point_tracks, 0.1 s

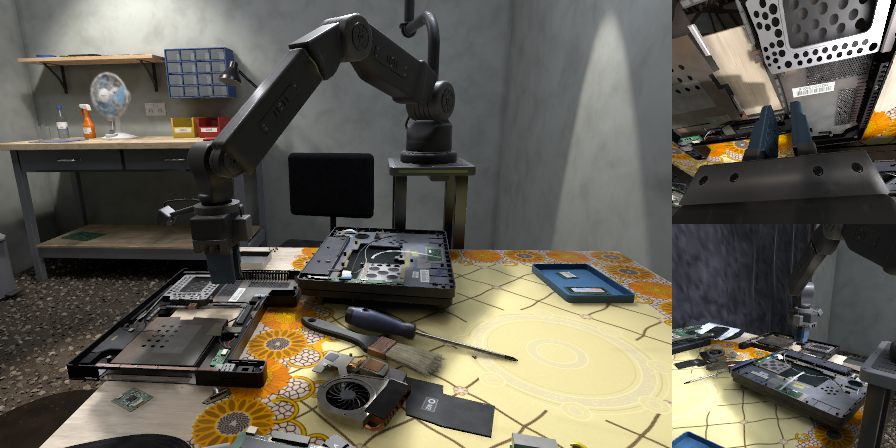R -179 80 700, 6 97 25, 11 -26 96, 18. Camera 1032, -2 -97 -25
0: (215.6, 199.8, 0.670)
1: (220.8, 276.2, 0.682)
2: (229.2, 267.7, 0.718)

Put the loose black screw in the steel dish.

0: (210.4, 203.4, 0.677)
1: (213.2, 278.9, 0.690)
2: (221.4, 270.5, 0.726)
